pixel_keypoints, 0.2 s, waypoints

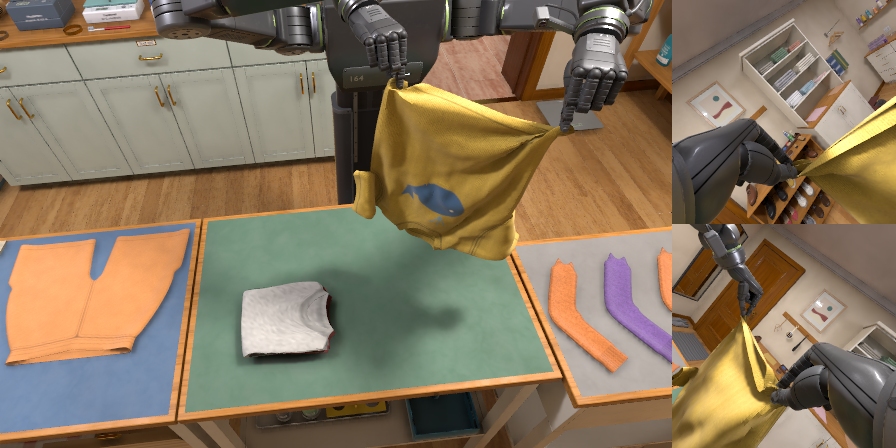R 94 -221 682, 24 89 40, 36 30 -88, 0, tips 12 33 105, 14 44 106, 6 38 53, -9 36 47, -18 35 43. L 314 -138 597, -13 91 40, 32 -34 88, 0, tips 13 -33 105, 14 -45 106, 5 -38 53, -9 -36 47, -18 -35 43. Base. Camera 1695, -4 -64 -77

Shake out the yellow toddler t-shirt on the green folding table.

R544185540555305537561305538t502523490i504479490m500499501r500499500l500500500 L752231543721364539723368541t502478491i504522490m500500500r500501500l500500500
